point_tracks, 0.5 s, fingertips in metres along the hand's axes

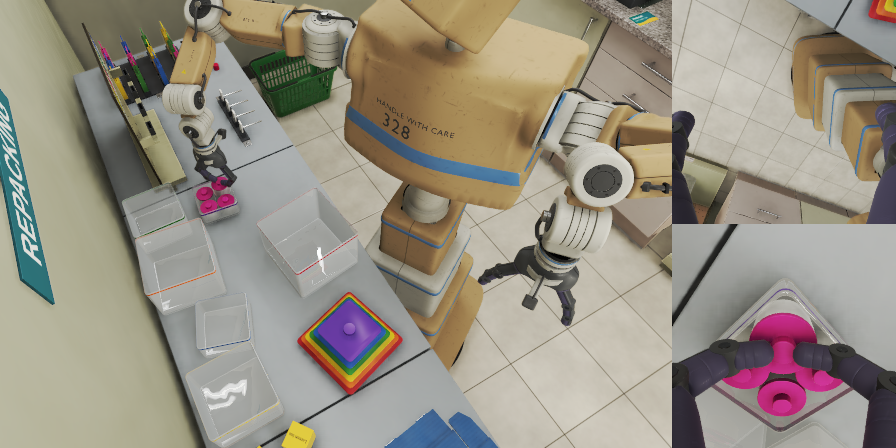R -328 -115 1343, 4 55 83, 92 30 -24, 12, tips 0 -15 130, 0 13 130. L 328 130 828, 4 55 83, -85 -42 32, 126, tips 0 75 146, 0 -74 147. Base. Camera 1925, -4 -55 -83
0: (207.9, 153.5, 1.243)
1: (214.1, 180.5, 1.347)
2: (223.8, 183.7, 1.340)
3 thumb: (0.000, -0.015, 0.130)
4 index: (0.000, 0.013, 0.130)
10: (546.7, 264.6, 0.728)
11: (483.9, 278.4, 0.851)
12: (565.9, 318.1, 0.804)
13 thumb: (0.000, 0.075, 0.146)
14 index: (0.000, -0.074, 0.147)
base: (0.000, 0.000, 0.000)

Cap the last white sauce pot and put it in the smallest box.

0: (209.5, 158.0, 1.257)
1: (217.1, 185.0, 1.360)
2: (223.2, 187.0, 1.355)
3 thumb: (0.000, -0.008, 0.126)
4 index: (0.000, 0.001, 0.123)
10: (546.6, 264.6, 0.728)
11: (483.9, 278.4, 0.851)
12: (565.8, 318.1, 0.804)
